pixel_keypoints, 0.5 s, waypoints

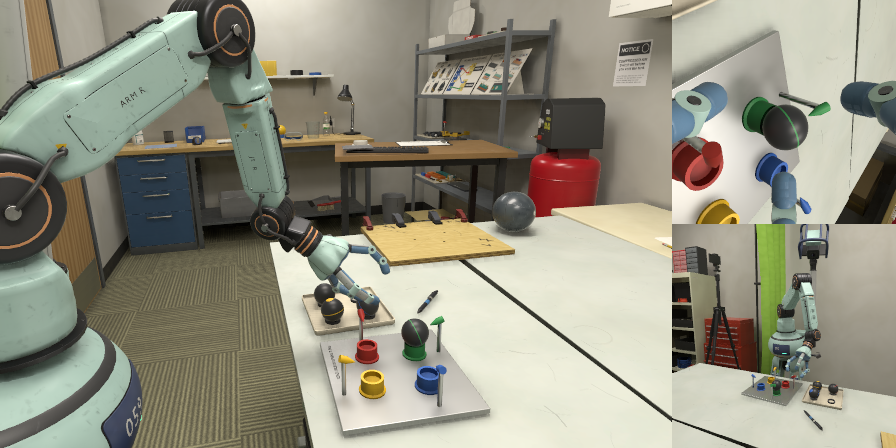R 74 133 912, 79 59 17, 52 -49 -70, 76, tips 0 -46 146, 40 23 146, -40 23 147. Base. Camera 522, -2 -96 -29

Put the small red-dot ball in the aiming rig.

R462528563493599538520549586t500500500i500500500m499501500 B500500500
